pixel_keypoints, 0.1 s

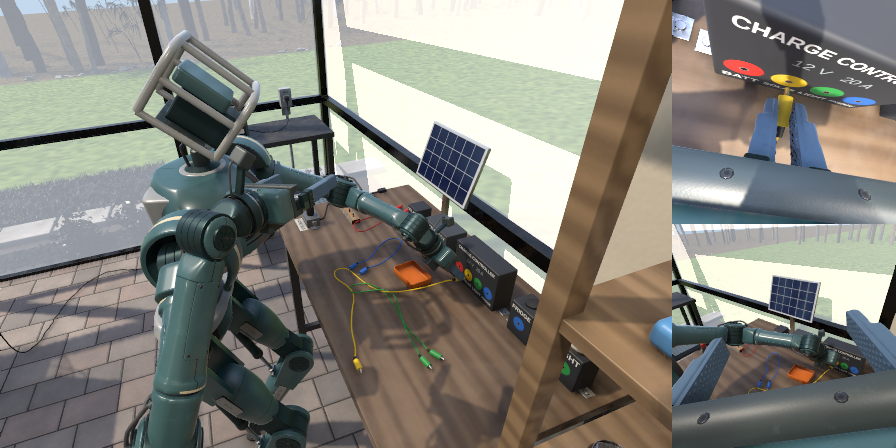R -59 -72 679, 53 -41 74, 83 8 -56, 110. L 339 140 1106, 66 63 41, 30 28 -91, 13. Base. Camera 1575, -6 -85 -52

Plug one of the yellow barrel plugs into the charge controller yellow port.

R417476500 L598534501623575506619570495 B500500500
